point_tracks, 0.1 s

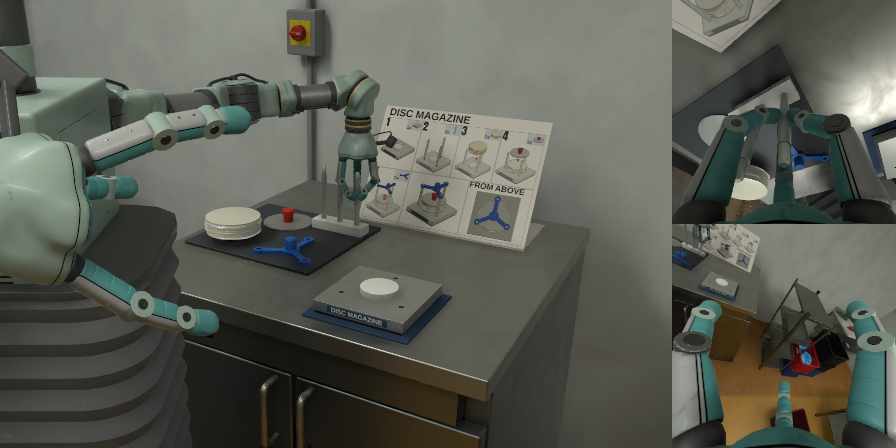R -112 -10 504, 67 0 74, 72 24 -65, 142, tips 0 -82 147, 71 41 147, -71 41 147. L 48 -69 1615, -1 94 35, 85 19 -49, 6, tips 0 12 145, 10 -6 145, -9 -5 145. Base. Camera 1496, 1 -94 -34
0: (10.4, 206.2, 0.415)
1: (121.2, 186.6, 0.557)
2: (251.9, 237.5, 0.451)
3: (0.000, -0.082, 0.147)
4: (0.071, 0.041, 0.147)
5: (-0.071, 0.041, 0.147)
10: (356.8, 142.4, 1.573)
11: (360.8, 194.2, 1.608)
12: (351.0, 192.3, 1.621)
13: (0.000, 0.012, 0.145)
14: (0.010, -0.006, 0.145)
15: (-0.009, -0.005, 0.145)
base: (0.000, 0.000, 0.000)

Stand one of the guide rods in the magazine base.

0: (9.9, 206.1, 0.415)
1: (120.9, 186.6, 0.557)
2: (251.4, 237.3, 0.451)
10: (356.7, 141.9, 1.572)
11: (362.0, 194.1, 1.606)
12: (349.5, 191.7, 1.622)
13: (0.000, -0.008, 0.133)
14: (-0.016, 0.009, 0.126)
15: (0.016, 0.009, 0.125)
